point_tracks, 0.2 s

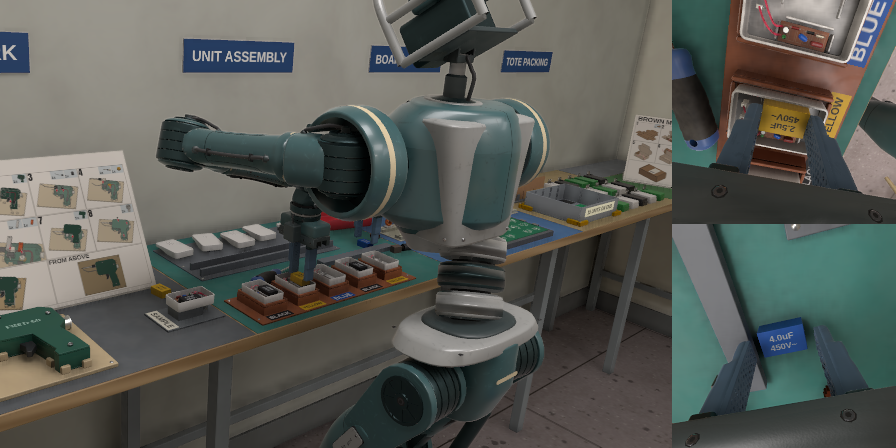R 80 31 1855, -9 95 31, -68 -28 67, 50. L -75 101 1496, -9 95 31, 68 28 -67, 37. Base. Camera 618, 9 -95 -30
0: (369.9, 191.4, 1.819)
1: (374.7, 238.7, 1.832)
2: (355.9, 231.0, 1.879)
10: (304.5, 217.1, 1.459)
11: (309.0, 274.7, 1.477)
12: (291.6, 265.9, 1.516)
base: (0.000, 0.000, 0.000)

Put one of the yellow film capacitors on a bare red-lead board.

0: (369.9, 193.2, 1.821)
1: (374.8, 240.5, 1.834)
2: (356.0, 232.7, 1.881)
10: (304.2, 220.3, 1.462)
11: (307.8, 277.3, 1.481)
12: (292.2, 269.3, 1.516)
